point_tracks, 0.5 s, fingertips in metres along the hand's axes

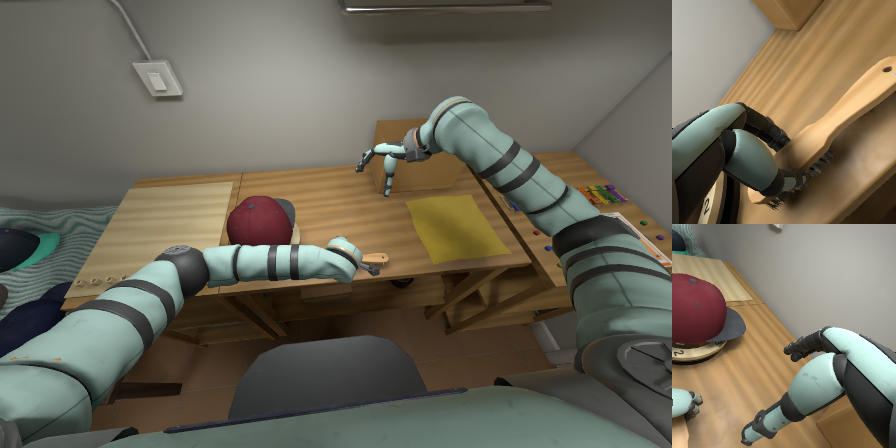R 86 -104 530, -29 70 65, -57 -67 47, 81, tips 13 -10 103, 17 88 104, 3 90 105. L 16 100 649, -1 59 81, 5 81 -59, 27, tips 11 -18 104, 16 -58 105, 4 -58 105. Base. Head -6 51. Camera 1429, 1 -59 -81
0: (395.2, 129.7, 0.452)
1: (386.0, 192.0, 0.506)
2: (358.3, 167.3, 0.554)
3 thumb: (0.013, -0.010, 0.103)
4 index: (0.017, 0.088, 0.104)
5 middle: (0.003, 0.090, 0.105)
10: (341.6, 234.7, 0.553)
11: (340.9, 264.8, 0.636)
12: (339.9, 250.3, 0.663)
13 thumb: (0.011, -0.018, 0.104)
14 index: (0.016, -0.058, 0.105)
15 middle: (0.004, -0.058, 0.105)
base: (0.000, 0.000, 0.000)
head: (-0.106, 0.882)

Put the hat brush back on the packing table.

0: (395.1, 129.7, 0.452)
1: (386.0, 192.0, 0.506)
2: (358.4, 167.3, 0.554)
3 thumb: (0.013, -0.011, 0.104)
4 index: (0.018, 0.088, 0.105)
5 middle: (0.004, 0.090, 0.105)
10: (341.3, 237.9, 0.564)
11: (340.7, 267.8, 0.646)
12: (339.7, 252.1, 0.676)
13 thumb: (0.011, -0.016, 0.105)
14 index: (0.016, -0.061, 0.105)
15 middle: (0.004, -0.061, 0.106)
